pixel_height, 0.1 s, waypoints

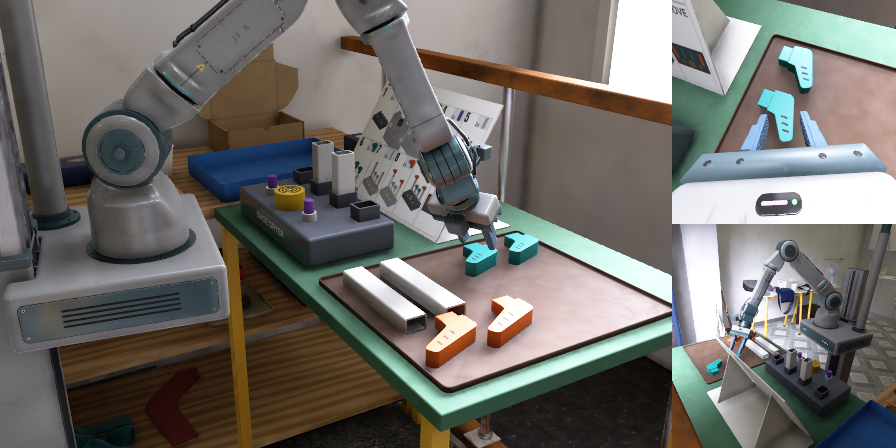R 245 492 1175, 36 80 49, 80 0 -60, 45. Base. Camera 560, -1 36 93, 100 2 0

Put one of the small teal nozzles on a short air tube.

R477239066 B500500500
